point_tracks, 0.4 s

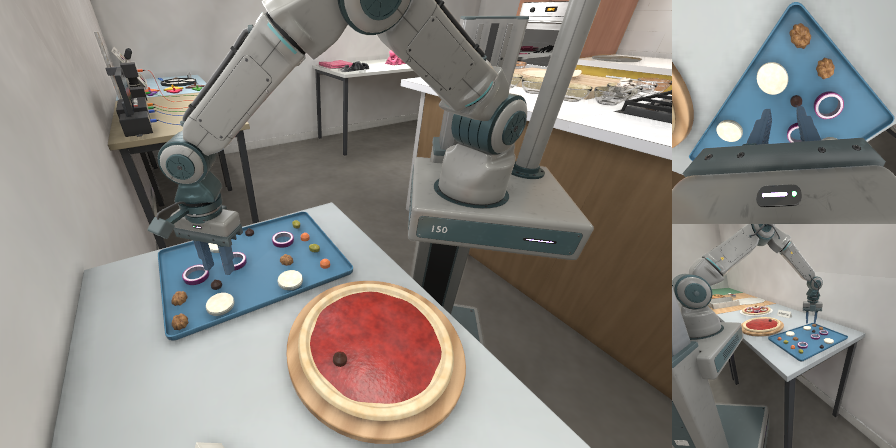R -231 81 623, 1 83 56, -96 -15 24, 36. Base. Camera 1285, -1 -83 -56
0: (203.0, 212.2, 0.556)
1: (230.0, 266.7, 0.616)
2: (205.3, 261.5, 0.630)
base: (0.000, 0.000, 0.000)

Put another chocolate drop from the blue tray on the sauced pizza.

0: (199.6, 222.0, 0.583)
1: (225.5, 273.5, 0.643)
2: (202.0, 268.2, 0.656)
